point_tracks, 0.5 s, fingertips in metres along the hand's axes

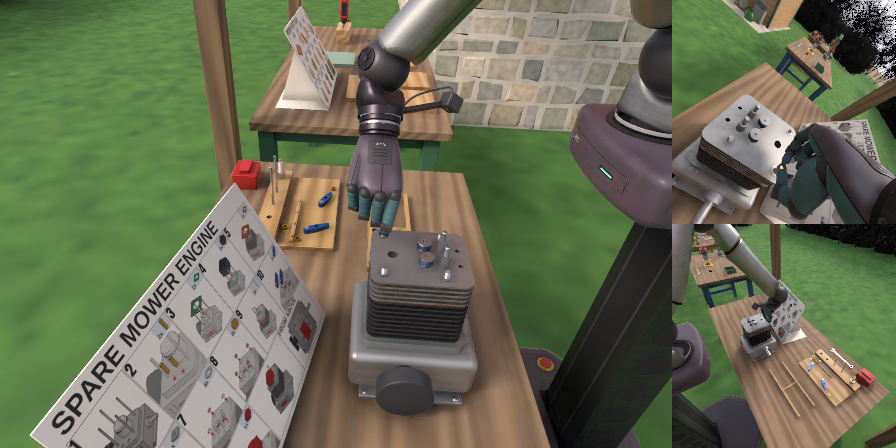R 70 6 672, -3 81 59, -7 58 -81, 3, tips 18 33 107, 18 57 108, 6 45 63, -11 43 56, -22 41 51. Base. Camera 628, 3 -81 -59
0: (389.0, 155.9, 0.601)
1: (381.1, 222.8, 0.681)
2: (381.3, 231.7, 0.662)
3 thumb: (0.018, 0.033, 0.107)
4 index: (0.018, 0.057, 0.108)
5 middle: (0.006, 0.045, 0.063)
6 ring: (-0.011, 0.043, 0.056)
7 little: (-0.022, 0.041, 0.051)
base: (0.000, 0.000, 0.000)

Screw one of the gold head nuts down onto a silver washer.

0: (388.7, 161.5, 0.608)
1: (381.0, 227.7, 0.686)
2: (381.1, 235.5, 0.670)
3 thumb: (0.018, 0.040, 0.103)
4 index: (0.020, 0.050, 0.105)
5 middle: (0.006, 0.046, 0.063)
7 little: (-0.021, 0.041, 0.051)
